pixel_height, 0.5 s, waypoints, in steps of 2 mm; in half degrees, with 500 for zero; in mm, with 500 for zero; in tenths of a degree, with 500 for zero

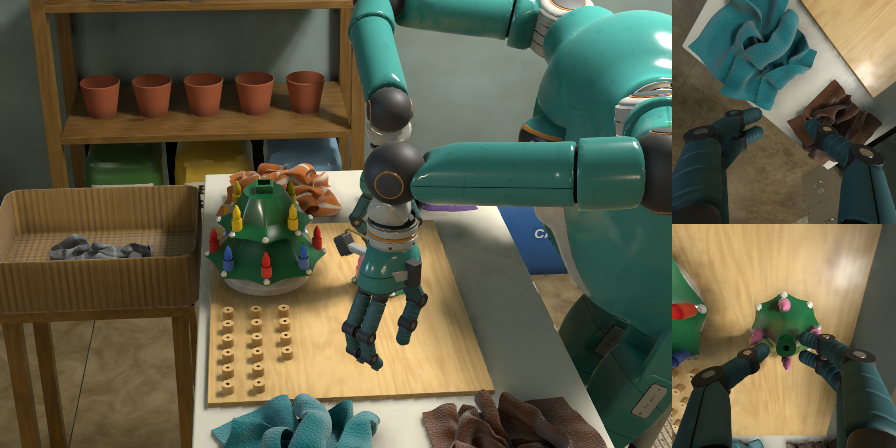R 92 864 1578, 0 100 0, 99 0 15, 32, tips 0 -25 145, 12 24 146, -12 24 146. L 70 749 1098, -1 100 0, 69 1 73, 46, tips 0 32 145, 12 -32 146, -12 -31 146. Base. Camera 1714, 0 47 88, 100 -1 0

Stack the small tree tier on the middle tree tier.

R384244420500500500486t500508500i500494500m500493500 L386343483500500500499t500500500i500500500m500500500 B500500500
